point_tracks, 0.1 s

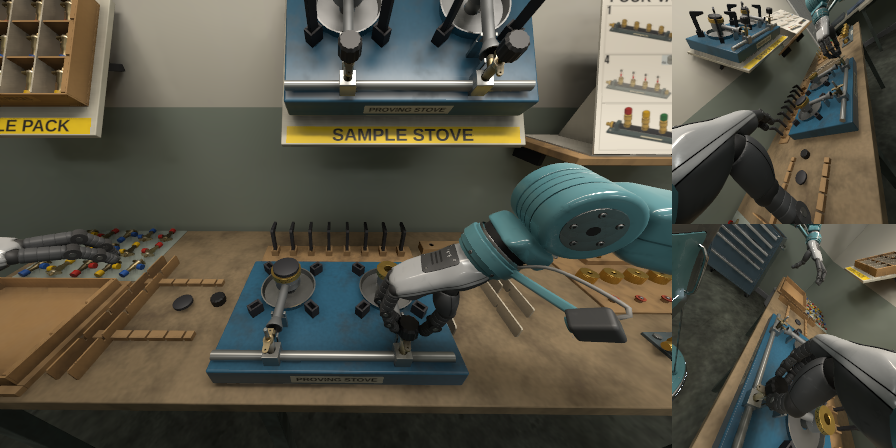R 104 143 319, 0 84 54, -96 -15 22, 25, tips 15 25 124, 21 66 125, 4 65 126. L -384 105 303, 19 71 67, -72 57 -40, 96, tips 16 36 106, 21 -130 107, 4 -130 108. Base. Head 0 33. Camera 438, 0 -84 -54
0: (426.6, 260.1, 0.254)
1: (424.2, 327.1, 0.314)
2: (391.6, 319.4, 0.324)
3: (0.015, 0.025, 0.124)
4: (0.021, 0.066, 0.125)
5: (0.004, 0.065, 0.126)
10: (-75.3, 242.2, 0.222)
11: (-5.8, 333.4, 0.280)
12: (99.8, 272.1, 0.327)
13: (0.016, 0.036, 0.106)
14: (0.021, -0.130, 0.107)
15: (0.004, -0.130, 0.108)
base: (0.000, 0.000, 0.000)
head: (0.000, 0.571)

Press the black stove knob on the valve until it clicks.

0: (427.8, 261.3, 0.253)
1: (419.0, 326.1, 0.316)
2: (397.2, 321.0, 0.322)
3: (0.015, 0.034, 0.123)
4: (0.021, 0.062, 0.124)
5: (0.004, 0.060, 0.125)
10: (-75.6, 242.2, 0.222)
11: (-6.0, 333.4, 0.280)
12: (99.7, 272.2, 0.326)
13: (0.015, 0.036, 0.107)
14: (0.021, -0.129, 0.107)
head: (-0.002, 0.572)
